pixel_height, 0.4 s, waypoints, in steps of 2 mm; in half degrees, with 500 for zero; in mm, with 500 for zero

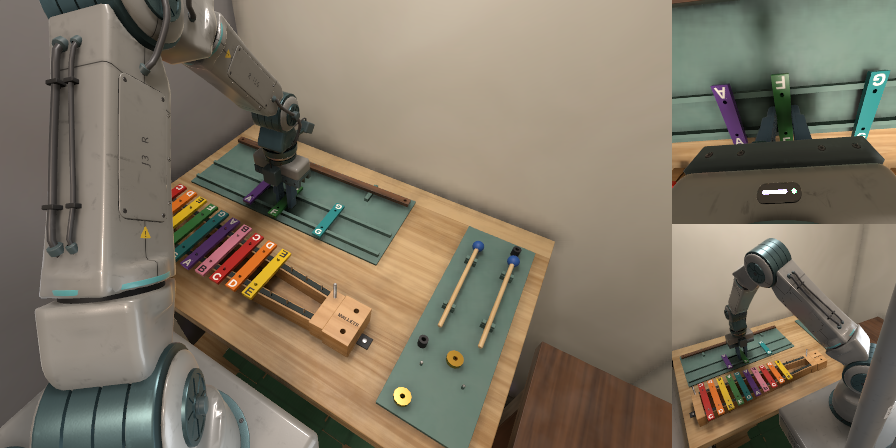R -109 593 625, 0 100 0, 87 0 -50, 20. Camera 1436, 0 73 68, 100 -1 0

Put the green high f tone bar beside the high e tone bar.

R284192432500500500494
